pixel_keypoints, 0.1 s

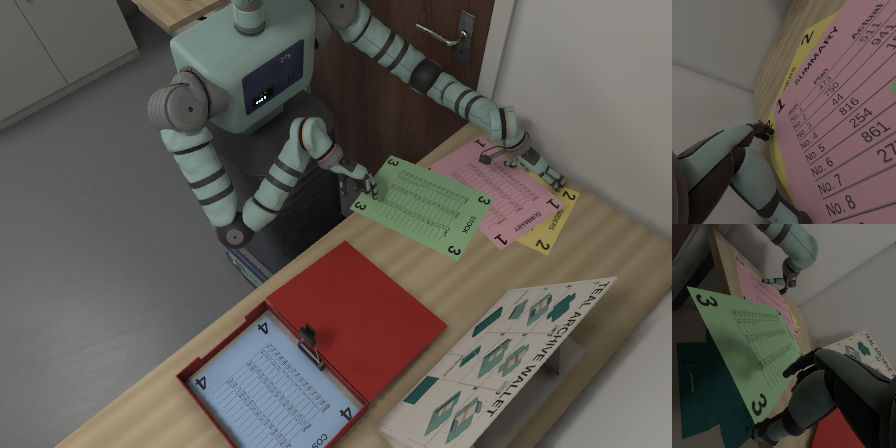R 58 -74 1266, 15 71 68, 93 14 -35, 45, tips 13 0 105, 13 78 105, 5 37 63. L 501 -119 1312, 27 32 91, -78 -48 40, 81, tips 13 31 88, 18 -110 89, 3 -111 91. Base. Camera 1048, -7 -56 -83

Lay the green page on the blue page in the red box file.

R518390510516449504537453501t500504500i500496500m501500500 L697400501675417501712443502t502499502i502503502m500500500 B500500500
